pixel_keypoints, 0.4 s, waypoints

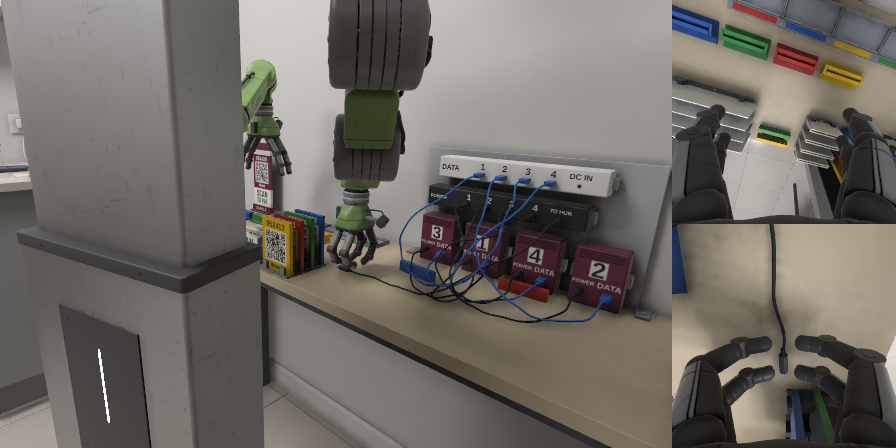R 39 97 967, -4 96 26, -66 17 -73, 22, tips 18 -19 131, 18 19 131, -18 19 131, -18 -18 131. L -211 -164 1203, -2 96 28, 89 15 -44, 126, tips 18 74 147, 18 -74 147, -18 -74 147, -18 74 147. Base. Camera 367, 2 -97 -26

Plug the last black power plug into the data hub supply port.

R517502509519571507510578513t500500500i500499500m500500500r500500500 L427354500 B500500500
